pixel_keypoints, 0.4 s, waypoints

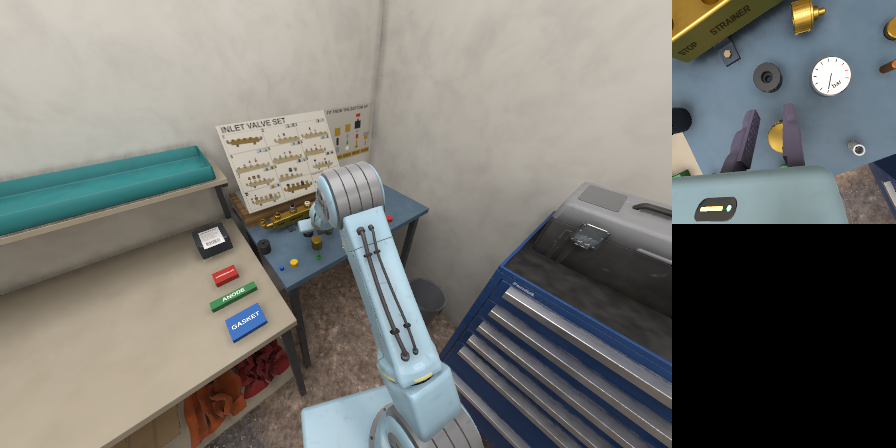R -75 12 888, -22 22 95, 94 -22 27, 28. Head -13 38. Camera 1460, 0 -78 -62

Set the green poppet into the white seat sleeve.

R492535397479544411492539412 E500499
